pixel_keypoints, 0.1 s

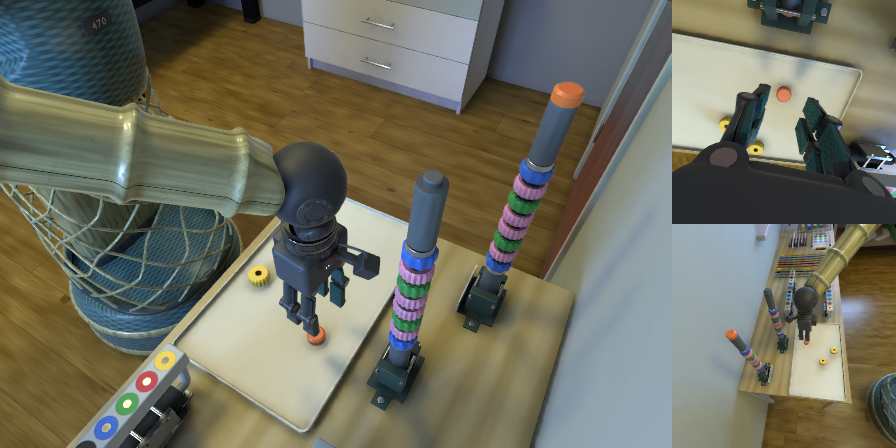R -28 112 644, 2 66 75, -61 60 -51, 46. Camera 663, -2 -66 -75

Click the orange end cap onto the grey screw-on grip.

R471565553489611548466663544
